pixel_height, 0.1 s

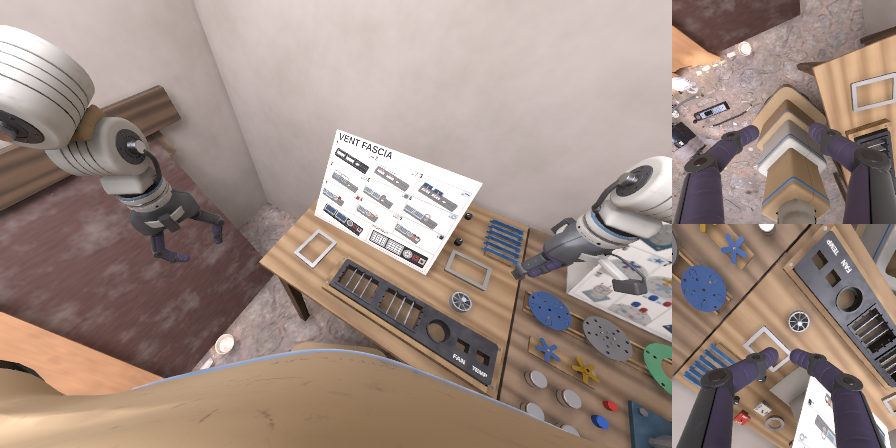R 388 426 182, 0 100 0, -98 0 -19, 11, tips 0 -14 146, 0 14 146. L -275 398 227, 0 100 0, 79 0 61, 50, tips 0 34 146, 0 -33 147. Base. Camera 647, 0 81 58, 100 0 0

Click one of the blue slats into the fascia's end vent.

R528273222500500500501t500500500i500500500 L200246250500500500499t500500500i500500500 B499492553
